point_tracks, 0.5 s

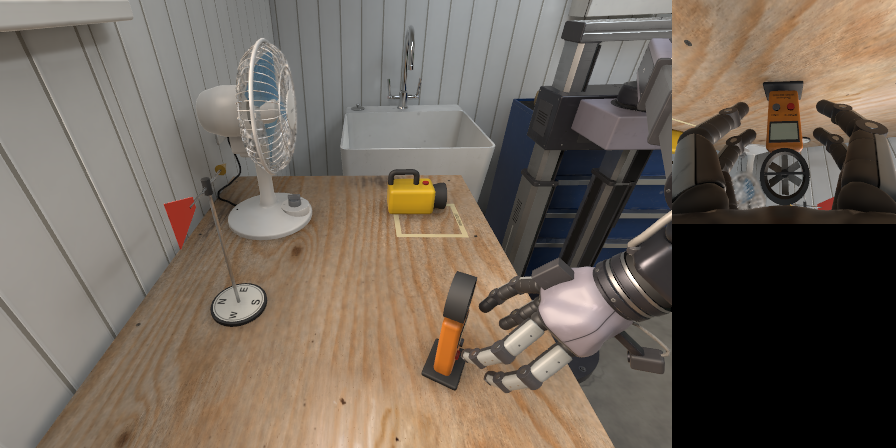R 197 145 428, -46 53 71, -52 48 -70, 75, tips 18 -47 147, 18 44 147, -18 44 147, -18 -43 147. Camera 1314, -4 -83 -55
0: (584.1, 302.6, 0.343)
1: (497.9, 312.1, 0.462)
2: (482.7, 366.7, 0.395)
3: (0.018, -0.047, 0.147)
4: (0.018, 0.044, 0.147)
5: (-0.018, 0.044, 0.147)
6: (-0.018, -0.043, 0.147)

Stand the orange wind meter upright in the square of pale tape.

0: (551.7, 292.6, 0.357)
1: (475.7, 305.0, 0.474)
2: (458.0, 354.9, 0.410)
3: (0.018, -0.044, 0.147)
6: (-0.018, -0.044, 0.146)
